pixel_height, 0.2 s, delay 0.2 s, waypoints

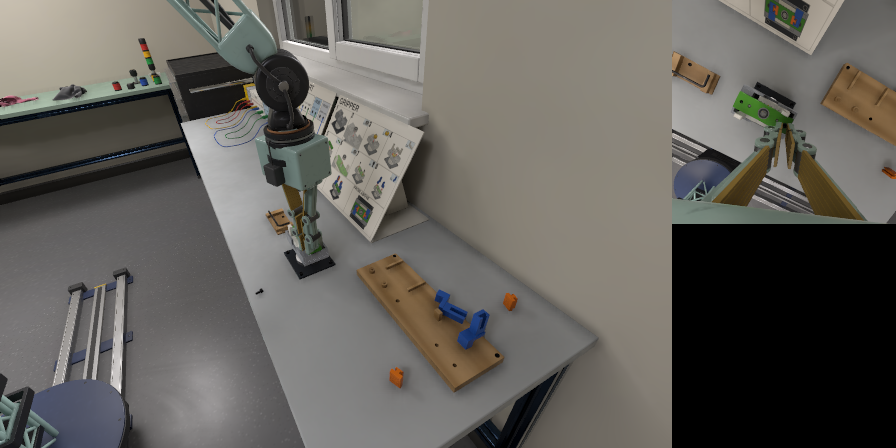R -100 458 581, 0 100 -1, 74 -1 -67, 7. Base. Camera 557, -5 58 81, 100 8 0

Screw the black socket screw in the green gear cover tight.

R306239098500576500493 B500499500
